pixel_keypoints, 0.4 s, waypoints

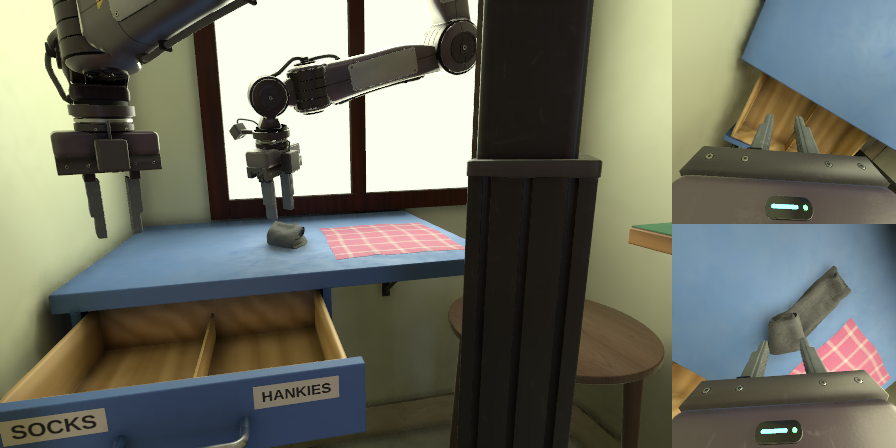R -109 -32 756, 5 92 39, 46 -36 81, 44. L -285 2 507, -2 96 28, 81 -15 57, 30. Base. Camera 941, -3 -98 -21

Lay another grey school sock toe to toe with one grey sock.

R436423507433521509454503504 L271361500304497500262505500 B500500500
